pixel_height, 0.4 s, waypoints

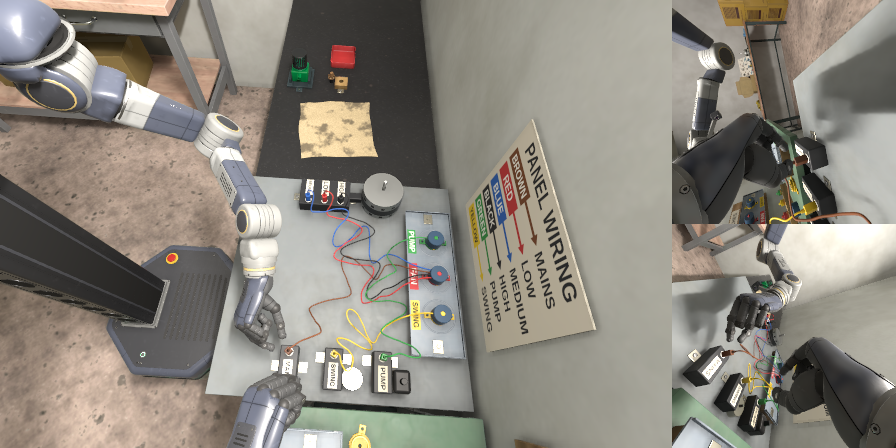R -49 577 -12, 55 78 30, -8 -30 95, 10, tips 15 29 124, 15 65 126, 6 43 74, -10 40 66, -21 39 59. L -98 674 87, 57 59 -57, 71 -1 70, 5, tips 13 -36 122, 15 -66 126, 7 -45 63, -10 -43 56, -22 -42 51. Base. Camera 752, 3 89 45, 100 -3 0

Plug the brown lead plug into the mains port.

R293394174500500500501t500500500i500500500m500500500r500500499l500500499 L242299144509500509532t501524502i500483499m499501509r500502506l500502506
